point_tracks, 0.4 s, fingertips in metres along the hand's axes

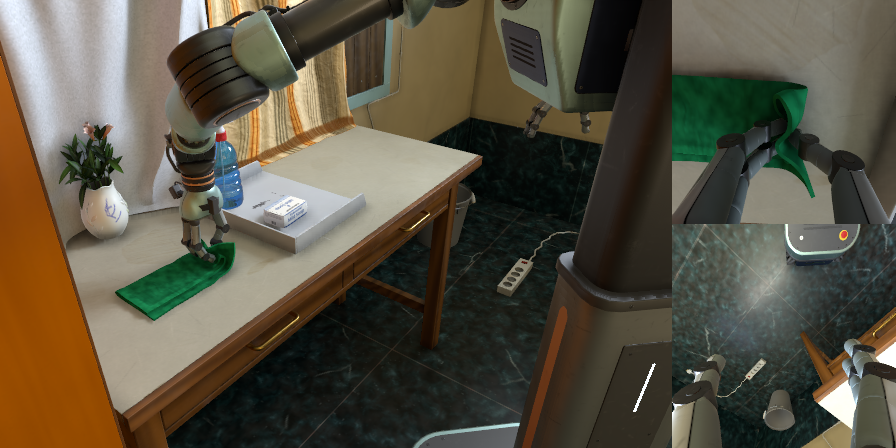R 553 -237 1278, 0 87 49, -99 7 -12, 126, tips 0 -75 146, 12 74 147, -12 74 147. L -256 57 1029, -1 87 49, 61 -39 70, 0, tips 0 13 145, 12 -4 146, -12 -3 147. Camera 588, 0 -87 -50
0: (567.6, 79.3, 1.219)
1: (584.4, 126.5, 1.286)
2: (529.1, 129.2, 1.270)
3 thumb: (0.000, -0.075, 0.146)
4 index: (0.012, 0.074, 0.147)
5 middle: (-0.012, 0.074, 0.147)
10: (200.0, 197.8, 0.970)
11: (211.1, 249.3, 1.036)
12: (203.4, 253.6, 1.022)
13 thumb: (0.000, 0.013, 0.145)
14 index: (0.012, -0.004, 0.146)
15 middle: (-0.012, -0.003, 0.147)

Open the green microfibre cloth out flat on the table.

0: (567.8, 79.3, 1.219)
1: (584.4, 126.6, 1.286)
2: (529.2, 129.2, 1.269)
10: (200.0, 197.6, 0.968)
11: (214.5, 247.2, 1.041)
12: (200.1, 255.0, 1.015)
13 thumb: (0.000, 0.024, 0.145)
14 index: (0.012, -0.022, 0.147)
15 middle: (-0.012, -0.021, 0.148)
